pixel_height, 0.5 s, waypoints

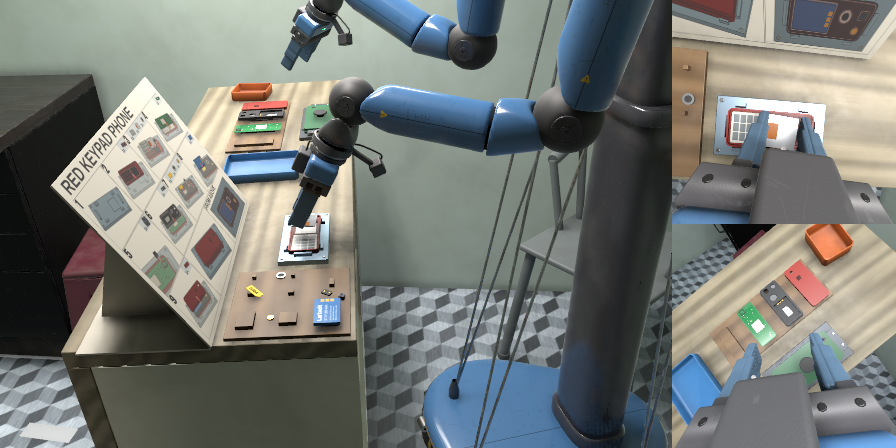R -120 422 1498, -49 82 29, 51 1 86, 62. L -97 545 978, -45 89 4, 10 1 100, 37. Base. Camera 592, -3 50 86, 100 6 0

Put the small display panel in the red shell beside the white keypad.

R295057171 L300214040500490500498 B500500500
